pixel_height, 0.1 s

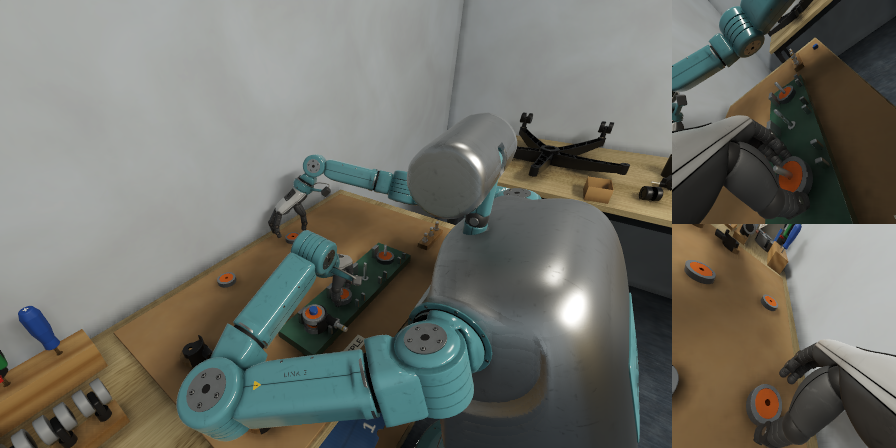R -169 583 911, 1 100 1, -93 1 -36, 68, tips 15 5 124, 21 88 126, 4 88 126. L -10 575 610, 0 100 0, -32 0 -95, 44, tips 15 -14 124, 21 -73 125, 4 -72 126. Base. Camera 630, -2 53 85, 100 4 0

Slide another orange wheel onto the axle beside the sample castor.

R290229047500500500501t500500500i500500500m500500500 L341293049500500500485t501488499i500507499m500505499
